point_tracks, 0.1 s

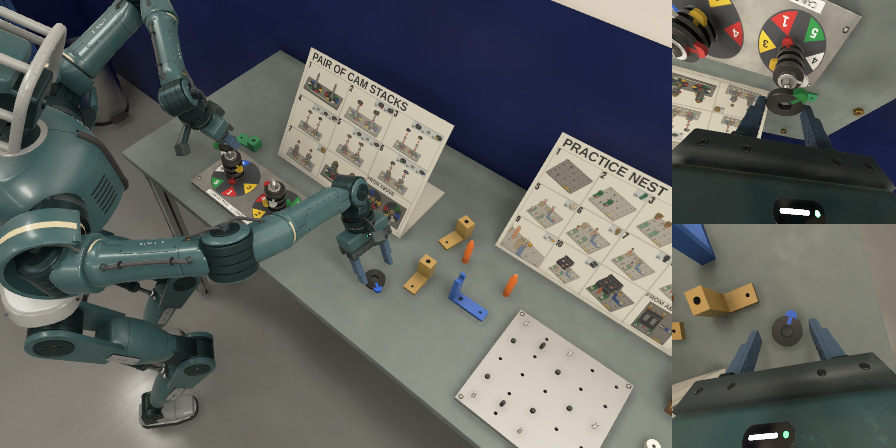R 87 99 1153, 29 80 53, -76 53 -39, 67. L -264 -203 1243, 27 25 93, -79 -49 36, 49. Base. Camera 1038, 0 -59 -81
0: (360.1, 224.7, 1.090)
1: (388.2, 256.8, 1.170)
2: (359.9, 278.7, 1.137)
10: (199.4, 116.2, 1.132)
11: (214.9, 132.4, 1.256)
12: (235.5, 144.6, 1.231)
base: (0.000, 0.000, 0.000)

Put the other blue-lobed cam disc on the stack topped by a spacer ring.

0: (360.0, 224.6, 1.090)
1: (388.2, 256.8, 1.170)
2: (359.9, 278.7, 1.136)
10: (200.3, 119.4, 1.139)
11: (217.0, 135.9, 1.261)
12: (234.6, 146.5, 1.240)
